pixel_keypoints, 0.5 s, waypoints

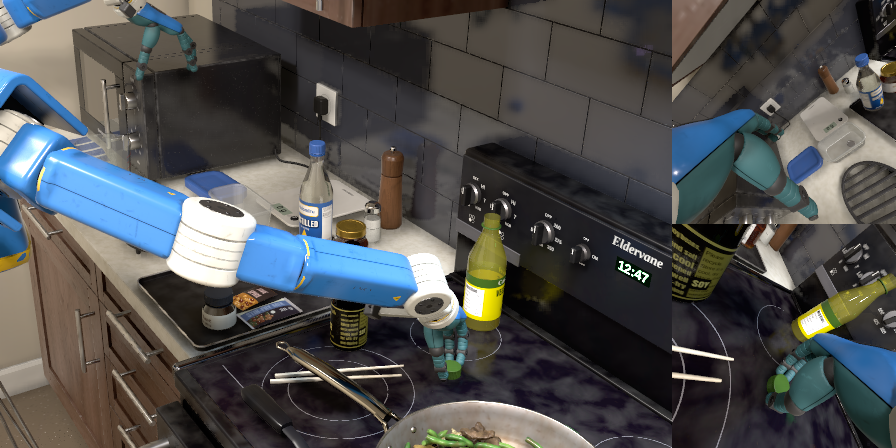R 180 226 1456, 13 92 37, 44 -38 81, 30, tips 15 25 125, 21 69 125, 4 70 125. L -334 -304 1786, -3 90 44, -79 25 -56, 96, tips 15 12 123, 21 -106 124, 4 -106 125. Camera 855, 3 -90 -44

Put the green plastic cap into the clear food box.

R604610500607717505614702495t500512498i500492498m500495499 L327178500
